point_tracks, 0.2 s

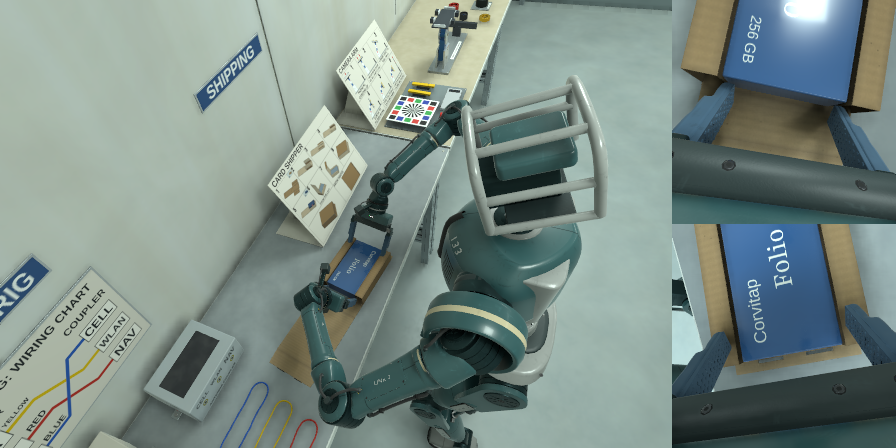R 100 69 1361, -20 91 35, -85 -34 41, 110. L 10 220 1300, 40 10 91, 84 34 -41, 90. Base. Camera 1168, -12 -62 -77
0: (374.4, 210.1, 1.319)
1: (383.6, 251.7, 1.335)
2: (348.5, 237.2, 1.388)
10: (321.5, 296.3, 1.191)
11: (353.6, 301.5, 1.278)
12: (323.5, 286.9, 1.323)
base: (0.000, 0.000, 0.000)

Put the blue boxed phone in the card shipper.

0: (374.3, 211.6, 1.324)
1: (383.6, 253.0, 1.341)
2: (348.7, 238.4, 1.394)
10: (321.9, 295.5, 1.193)
11: (354.0, 300.7, 1.279)
12: (323.9, 286.1, 1.324)
